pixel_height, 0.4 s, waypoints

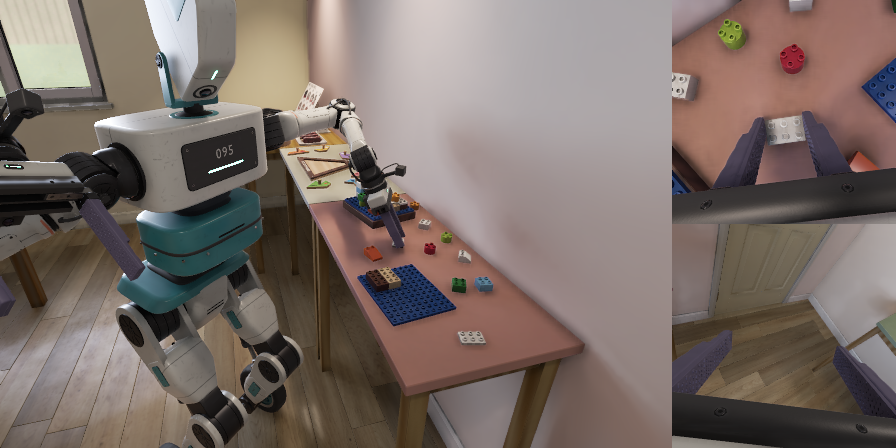R -280 236 340, 66 56 -49, -38 -31 -87, 128. L 184 530 974, 43 90 -8, -20 0 -98, 47. Base. Camera 554, 0 44 90, 100 0 0

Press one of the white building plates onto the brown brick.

R075280318 L385249066500455500488 B500500500
